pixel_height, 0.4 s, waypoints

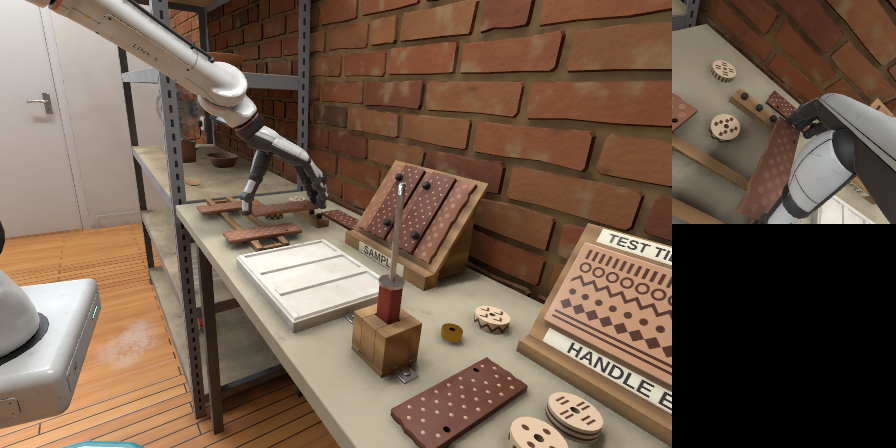R -113 260 846, 5 100 -6, 83 -1 55, 136, tips 21 -26 169, 30 157 173, 5 158 172, -17 151 172, -40 147 146. Base. Camera 324, 2 34 94, 100 -5 0

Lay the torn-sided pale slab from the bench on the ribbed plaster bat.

R286218064499499500500t499507501i499488504m500496501r500501500l500502499 B500500500
